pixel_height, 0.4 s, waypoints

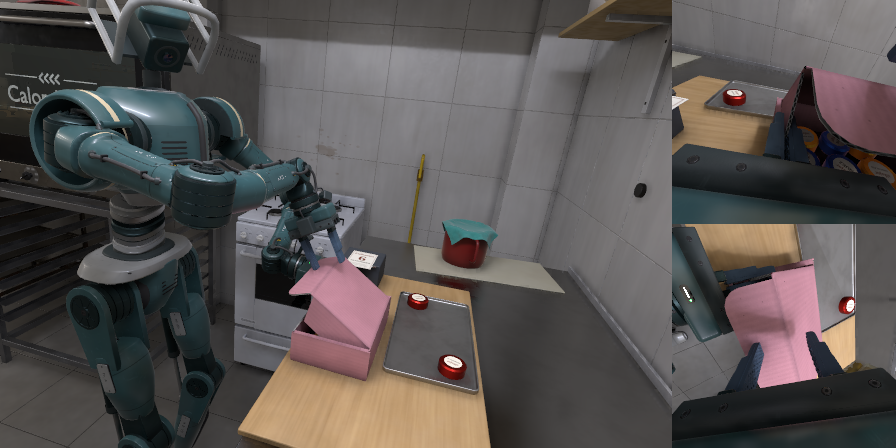R 15 351 814, 45 88 -15, 84 -47 -27, 56. L 73 434 881, 95 9 -30, -31 2 -95, 2. Base. Camera 529, 3 31 95, 100 -10 0

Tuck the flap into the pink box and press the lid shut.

R332273149499500499493 L347282096500499502501 B500500501
